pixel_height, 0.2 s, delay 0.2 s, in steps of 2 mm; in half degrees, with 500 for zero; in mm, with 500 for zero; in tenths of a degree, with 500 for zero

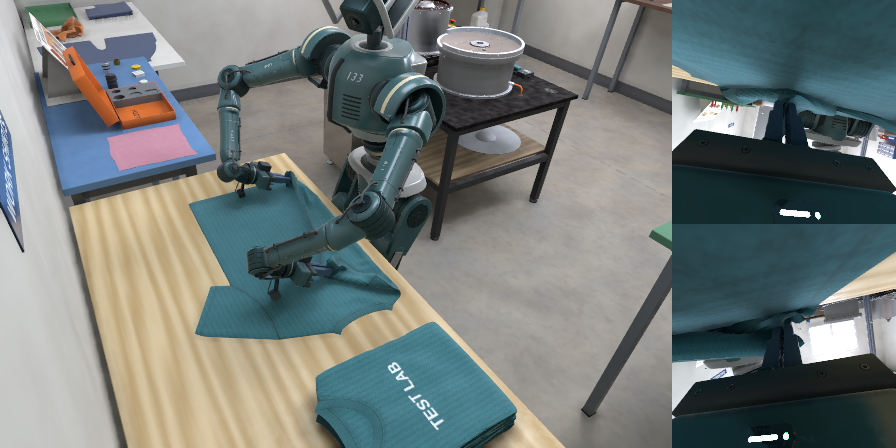R -149 914 1419, 80 41 44, -49 1 87, 3. L -8 915 977, 75 51 42, -49 0 87, 6. Base. Camera 1751, 1 61 79, 100 -2 0

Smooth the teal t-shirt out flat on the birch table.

R284177419500499499541 L324269418501500500538 B500500500
